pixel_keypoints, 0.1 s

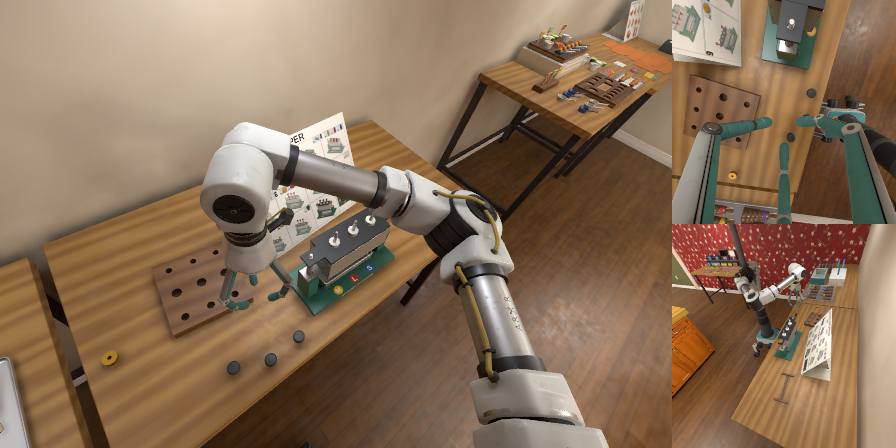R -155 137 595, -13 62 77, 35 76 -55, 42, tips 0 -28 199, 24 13 199, -23 14 199. Base. Camera 1627, 13 -62 -78

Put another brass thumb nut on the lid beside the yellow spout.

R374578513377602506394641517t500500500i500500501m500500500 B500500500
